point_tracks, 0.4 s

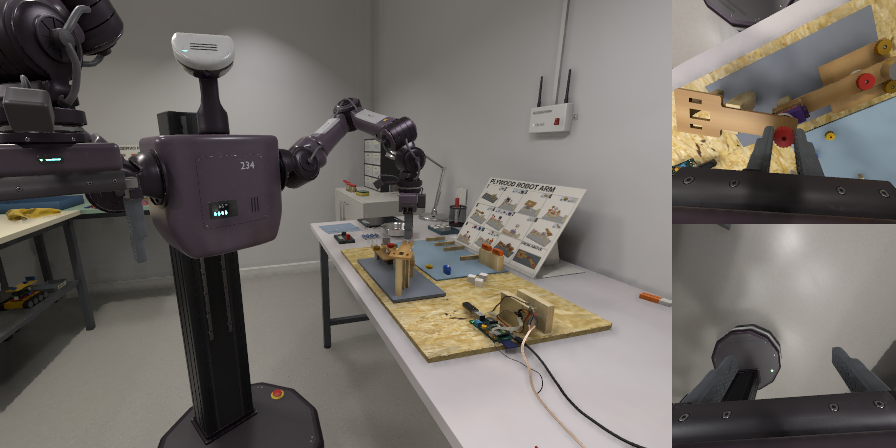R -272 42 339, 3 97 23, -73 18 -65, 110. L 208 27 943, 3 97 23, 28 -23 93, 23. Base. Camera 410, -3 -97 -23
0: (45.1, 143.9, 0.311)
1: (142.5, 248.9, 0.382)
2: (-18.4, 281.8, 0.297)
10: (408.3, 190.8, 0.915)
11: (408.1, 230.5, 0.963)
12: (406.9, 234.4, 0.923)
base: (0.000, 0.000, 0.000)

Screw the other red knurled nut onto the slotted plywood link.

0: (45.3, 143.9, 0.311)
1: (142.7, 248.8, 0.382)
2: (-18.1, 281.8, 0.297)
10: (408.2, 192.5, 0.916)
11: (407.6, 233.1, 0.953)
12: (407.1, 234.9, 0.935)
